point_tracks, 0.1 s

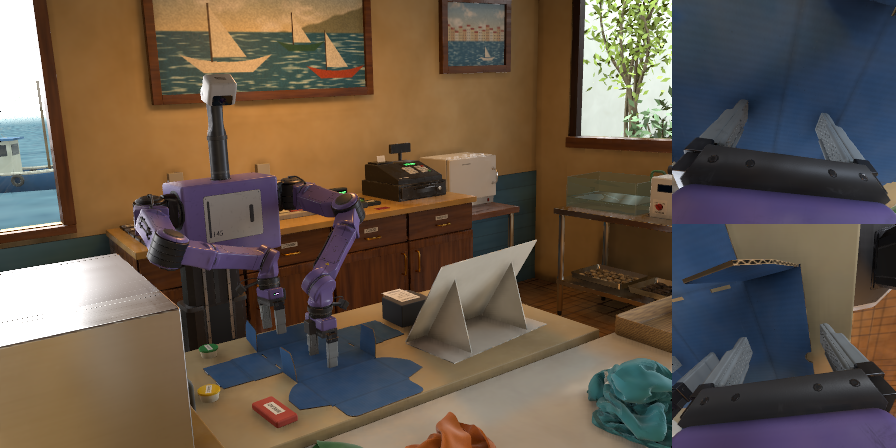R -189 313 1873, 11 99 8, -50 -1 87, 94. L -37 371 1723, 5 98 20, 53 15 -84, 93. Base. Camera 726, -5 -98 -20
0: (268.3, 287.1, 1.864)
1: (281.0, 328.8, 1.824)
2: (265.7, 322.9, 1.923)
10: (319.6, 314.8, 1.699)
11: (332.4, 362.2, 1.676)
12: (311.8, 348.9, 1.771)
base: (0.000, 0.000, 0.000)

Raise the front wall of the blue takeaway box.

0: (276.1, 293.8, 1.866)
1: (289.1, 335.5, 1.827)
2: (273.4, 329.3, 1.926)
10: (319.7, 318.3, 1.701)
11: (332.5, 365.7, 1.677)
12: (312.1, 352.1, 1.773)
